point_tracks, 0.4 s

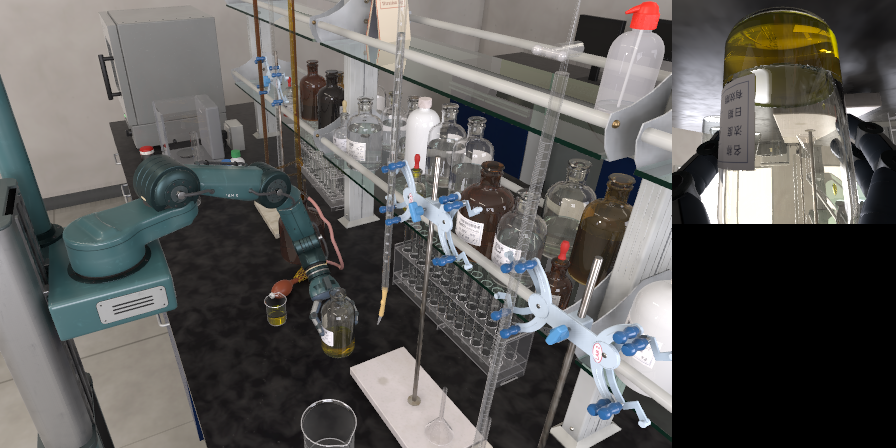R 5 250 1244, 36 89 -29, 89 -23 39, 74, tips 0 -45 122, 10 45 123, -10 43 123. Camera 917, -1 -86 -50
0: (319.9, 279.5, 1.279)
1: (319.6, 330.2, 1.226)
2: (353.6, 318.3, 1.262)
3: (0.000, -0.045, 0.122)
4: (0.010, 0.045, 0.123)
5: (-0.010, 0.043, 0.123)

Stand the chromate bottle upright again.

0: (319.6, 280.0, 1.280)
1: (320.5, 330.4, 1.228)
2: (352.6, 318.9, 1.262)
4: (0.010, 0.046, 0.124)
5: (-0.010, 0.044, 0.124)
